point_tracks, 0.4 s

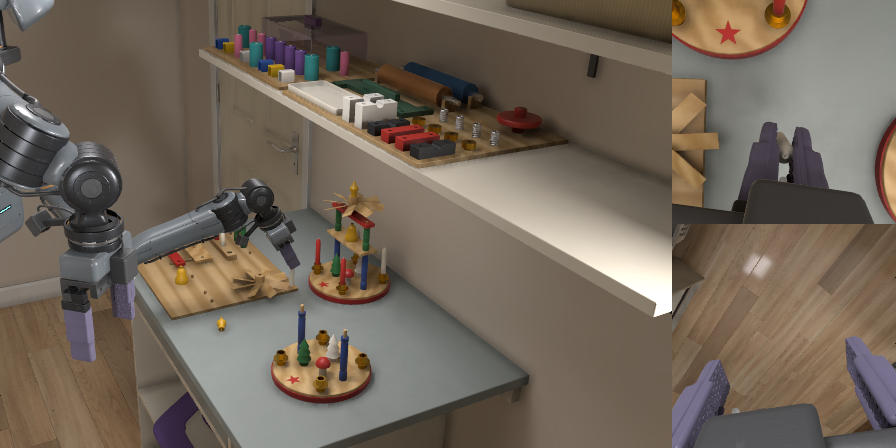R -297 135 994, -4 91 41, -23 39 -89, 94. L -111 94 1960, 38 78 50, 36 38 -85, 13. Base. Camera 1043, 4 -91 -41
0: (95.1, 243.6, 0.945)
1: (124.1, 306.4, 1.045)
2: (80.2, 351.8, 0.943)
10: (271.3, 223.3, 1.900)
11: (293.2, 262.9, 1.946)
12: (289.2, 257.5, 1.974)
base: (0.000, 0.000, 0.000)

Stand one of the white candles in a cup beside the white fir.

0: (95.1, 243.6, 0.945)
1: (124.1, 306.3, 1.045)
2: (80.3, 351.8, 0.943)
10: (291.5, 235.7, 1.830)
11: (313.2, 278.0, 1.869)
12: (311.4, 272.2, 1.896)
